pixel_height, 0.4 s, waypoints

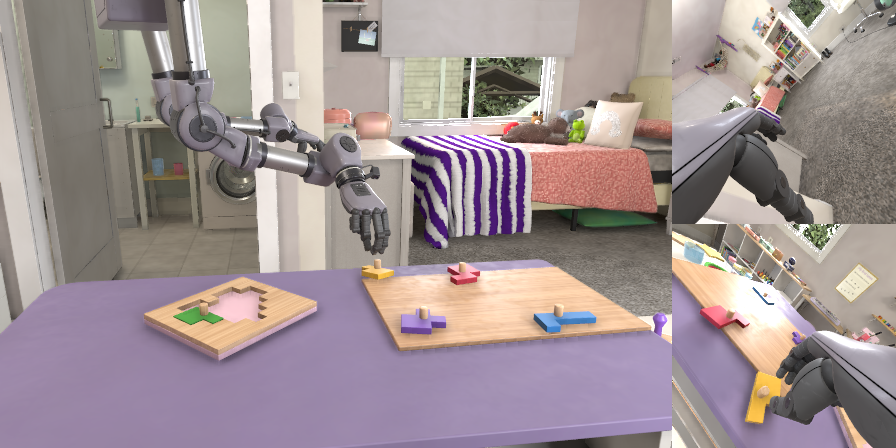R 76 347 1065, 4 99 -13, 44 -13 -89, 25, tips 15 27 124, 22 67 125, 5 67 125, -11 40 66, -27 37 59. L -85 286 1788, 8 94 34, -80 26 -54, 96, tips 15 12 123, 26 -105 124, 5 -106 125, -16 -106 122, -40 -102 103. Base. Camera 413, 0 27 96, 100 1 0

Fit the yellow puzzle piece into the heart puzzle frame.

R376246062500497500499t500500500i500500500m500500500r500500500l500500500 L310162126500500500500 B500500500
